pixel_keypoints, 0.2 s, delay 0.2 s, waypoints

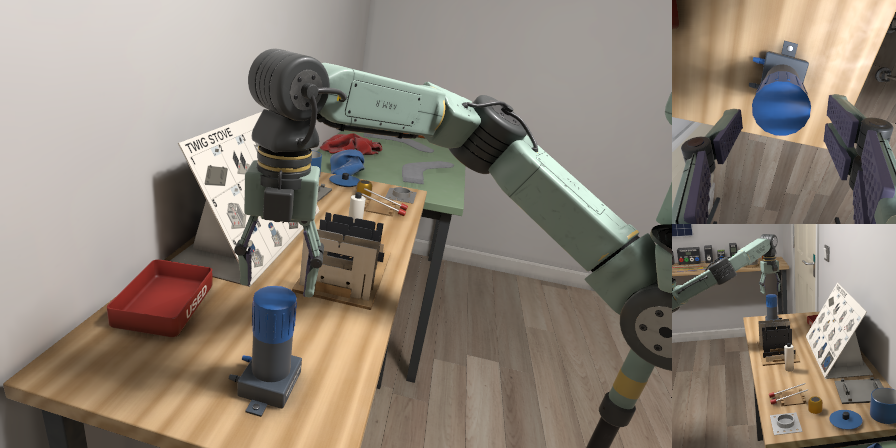R -76 68 621, -10 90 42, 99 10 2, 72. Camera 514, 10 -90 -41

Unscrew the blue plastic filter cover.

R441512543404623540470635536
